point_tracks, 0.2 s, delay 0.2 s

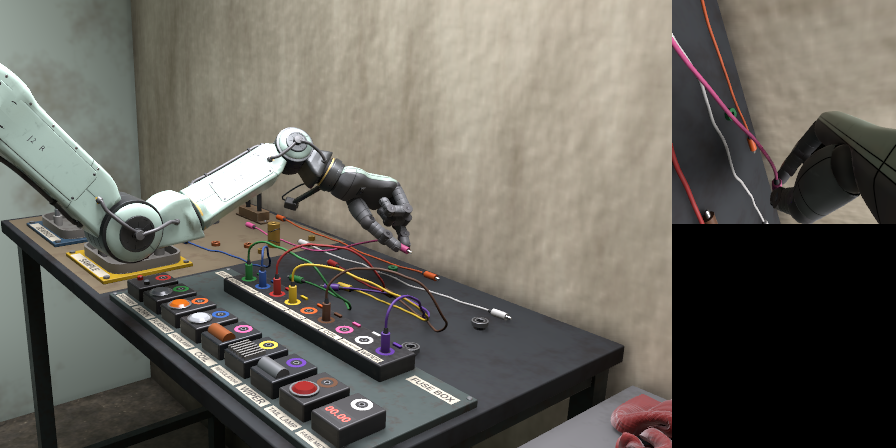R 117 33 1326, 50 81 -30, 75 -24 61, 0, tips 18 43 148, 21 69 150, 8 53 79, -13 50 70. Base. Camera 476, 2 -96 -27
0: (364.5, 189.3, 1.363)
1: (393.9, 241.8, 1.320)
2: (401.4, 239.1, 1.333)
3: (0.018, 0.043, 0.148)
4: (0.021, 0.069, 0.150)
5: (0.008, 0.053, 0.079)
6: (-0.013, 0.050, 0.070)
base: (0.000, 0.000, 0.000)

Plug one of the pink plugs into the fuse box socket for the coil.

0: (384.7, 146.1, 1.337)
1: (406.5, 204.8, 1.312)
2: (415.0, 202.0, 1.321)
3: (0.018, 0.051, 0.146)
4: (0.023, 0.062, 0.148)
5: (0.008, 0.054, 0.077)
6: (-0.013, 0.051, 0.068)
